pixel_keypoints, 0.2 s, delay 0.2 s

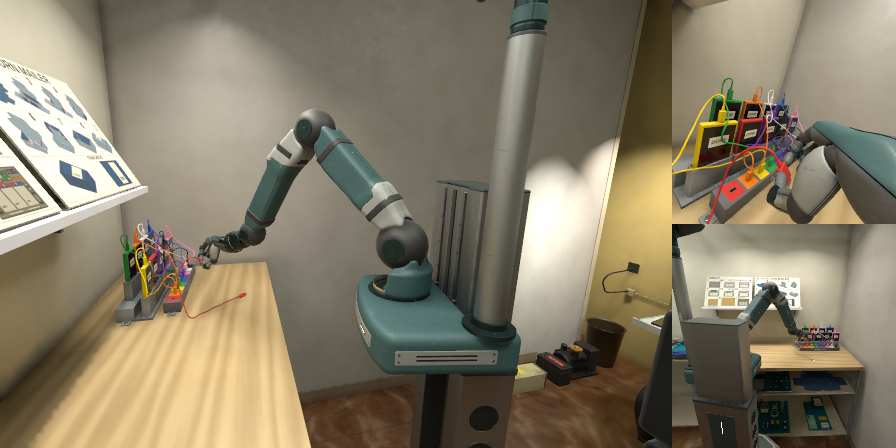R -431 130 1051, -58 80 13, -52 -50 70, 4, tips 18 33 106, 19 60 107, 6 45 63. Base. Camera 501, 3 -98 -20

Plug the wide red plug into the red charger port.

R387546522357580507357577504t501509496i501492495m500500500 B500500500
